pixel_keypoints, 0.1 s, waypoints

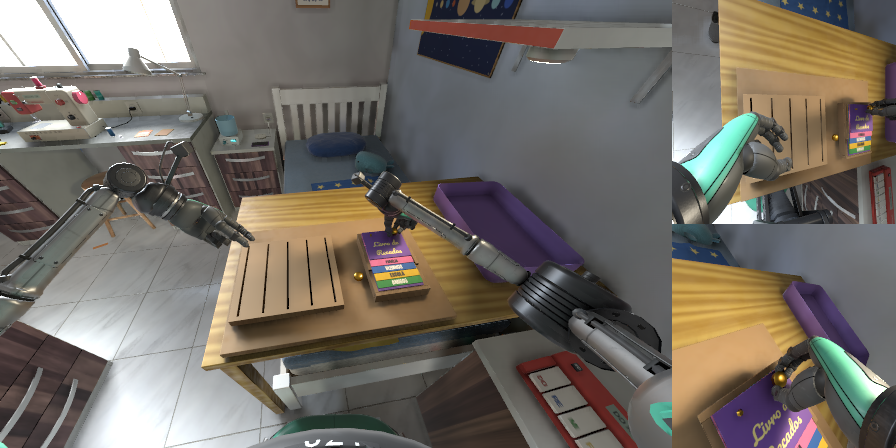R 174 19 669, 0 73 69, 80 -41 44, 17, tips 15 29 124, 24 61 126, 6 61 125, -10 42 56, -22 42 51. L -206 33 501, 82 57 5, 12 -7 -99, 21, tips 11 -37 124, 21 -80 125, 4 -67 125, -10 -40 66, -22 -39 59. Base. Head -2 41. Camera 556, 0 -73 -69

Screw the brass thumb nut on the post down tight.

R565460500555511504560506495t500501500i500499500m500499500r500500500l500500500 L362475501t500500500i499500500r500500500l500500501 B500500500 E502499
